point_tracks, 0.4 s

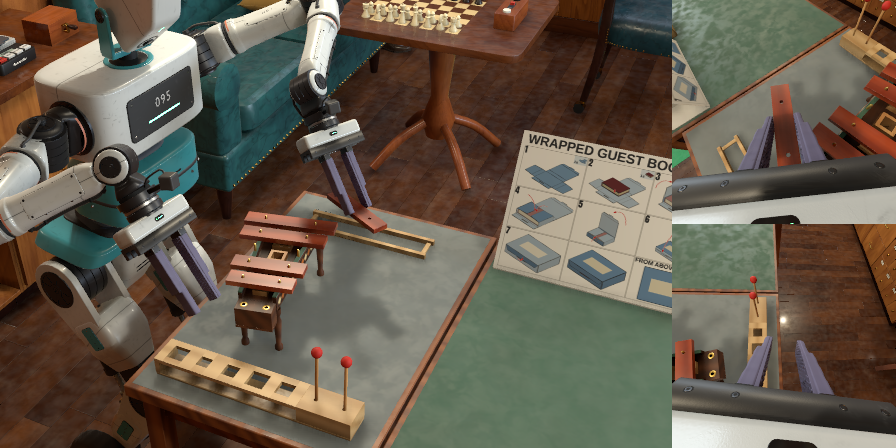R -220 124 1490, 51 85 15, -58 46 -67, 39. L 42 -37 1849, 38 92 -1, -82 33 -47, 33. Base. Camera 1196, -1 -82 -57
0: (161.4, 237.0, 1.472)
1: (212.6, 289.9, 1.510)
2: (188.4, 308.6, 1.470)
10: (333.1, 149.8, 1.849)
11: (345.1, 208.7, 1.836)
12: (366.1, 200.3, 1.861)
base: (0.000, 0.000, 0.000)

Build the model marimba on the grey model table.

0: (161.3, 237.1, 1.472)
1: (212.6, 290.0, 1.510)
2: (188.4, 308.7, 1.470)
10: (289.8, 153.0, 1.785)
11: (315.2, 209.8, 1.783)
12: (328.5, 200.2, 1.812)
